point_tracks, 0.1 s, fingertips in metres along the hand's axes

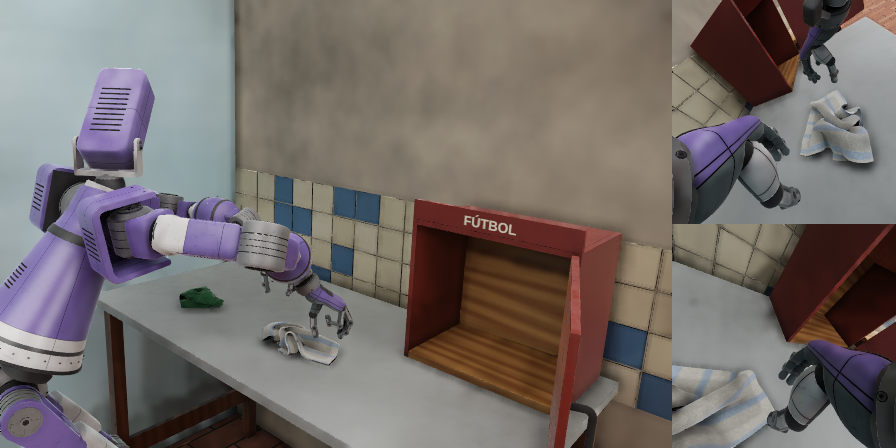R -20 280 1461, -5 97 23, 99 1 15, 47, tips 15 15 125, 23 78 125, 6 78 125, -10 40 66. L -169 193 1659, -2 97 26, -98 -7 17, 48, tips 15 -15 124, 24 -78 125, 6 -78 125, -10 -40 66. Base. Camera 695, 3 -97 -23
0: (329.5, 287.5, 1.433)
1: (314.3, 331.6, 1.455)
2: (340.2, 331.2, 1.466)
3 thumb: (0.015, 0.015, 0.125)
4 index: (0.023, 0.078, 0.125)
5 middle: (0.006, 0.078, 0.125)
6 ring: (-0.010, 0.040, 0.066)
10: (277.2, 249.8, 1.628)
11: (266.2, 287.7, 1.665)
12: (288.5, 289.8, 1.653)
13 thumb: (0.015, -0.015, 0.124)
14 index: (0.024, -0.078, 0.125)
15 middle: (0.006, -0.078, 0.125)
16 ring: (-0.010, -0.040, 0.066)
base: (0.000, 0.000, 0.000)

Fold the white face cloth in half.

0: (329.5, 292.2, 1.434)
1: (314.3, 336.1, 1.457)
2: (340.1, 335.7, 1.467)
5 middle: (0.006, 0.077, 0.125)
6 ring: (-0.010, 0.041, 0.066)
10: (292.6, 257.2, 1.610)
11: (280.2, 296.5, 1.638)
12: (303.6, 297.0, 1.640)
13 thumb: (0.015, -0.016, 0.124)
14 index: (0.024, -0.078, 0.126)
15 middle: (0.006, -0.079, 0.125)
16 ring: (-0.010, -0.041, 0.065)
